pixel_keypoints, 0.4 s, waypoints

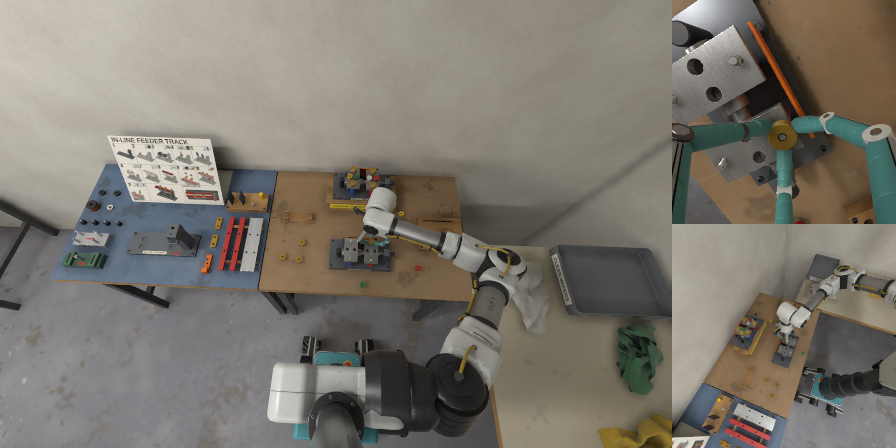R 140 67 1177, 0 45 89, 88 -42 21, 21, tips 0 -18 198, 15 6 198, -14 8 198. Base. Camera 1172, 0 -45 -89

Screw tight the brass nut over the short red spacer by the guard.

R538504500529527499540520500t500525491i463495484m525470484 B500499500
